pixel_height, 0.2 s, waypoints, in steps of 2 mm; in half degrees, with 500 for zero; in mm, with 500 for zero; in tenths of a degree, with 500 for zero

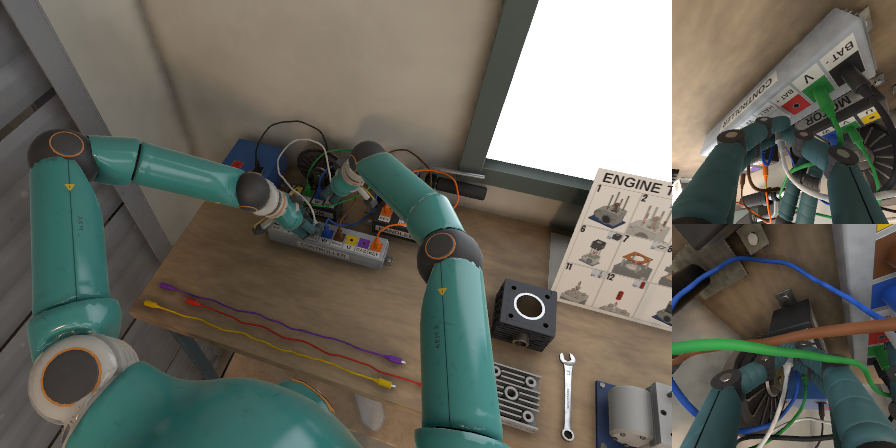R -16 805 727, -29 86 42, -68 13 -72, 0, tips 0 -5 143, 12 1 144, -12 15 148. L -76 812 635, 40 85 34, -43 -15 89, 0, tips 0 5 143, 12 -1 144, -12 -15 147. Base. Camera 1685, -2 79 61, 100 2 0

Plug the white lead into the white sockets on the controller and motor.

R335192437501500499501t500508496i500495498m500486495 L309224434t500493497i500503498m500513495 B499500500
